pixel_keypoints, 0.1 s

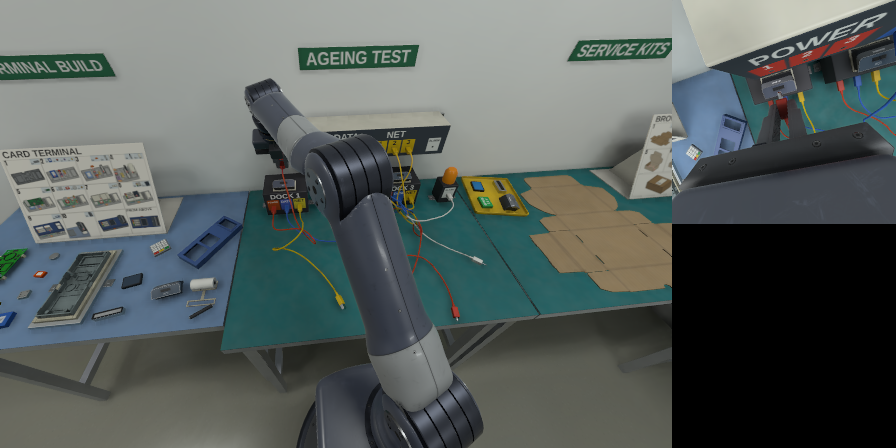R -159 -180 751, -3 38 92, 99 -8 7, 13. Base. Head -6 47. Camera 654, 0 -68 -73

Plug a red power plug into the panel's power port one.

R438364500442408501448407499 B500500500
